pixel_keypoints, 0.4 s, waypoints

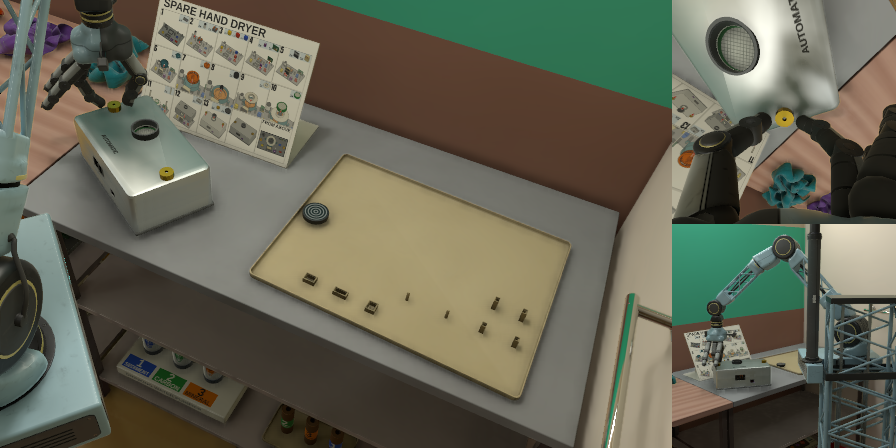R -468 -266 1362, -9 69 72, -97 9 -21, 33, tips 0 -29 176, 30 124 157, 0 27 178, -30 125 157. Base. Camera 1823, 9 -69 -72

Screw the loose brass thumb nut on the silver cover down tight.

R268237503292312503263314502t500500500i500500499m500500500r500500500 B500500500
